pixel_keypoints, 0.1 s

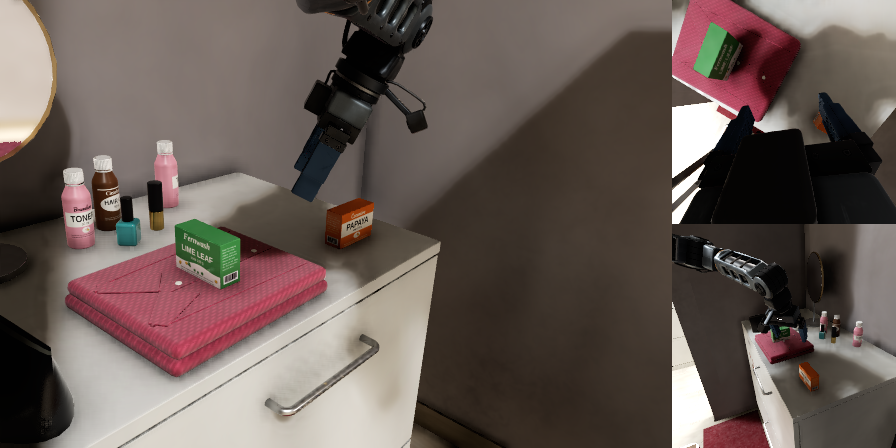R -38 -63 736, -49 81 31, -4 -38 93, 94. Camera 1139, 6 -92 -38

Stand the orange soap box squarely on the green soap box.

R532311522480447534493411529
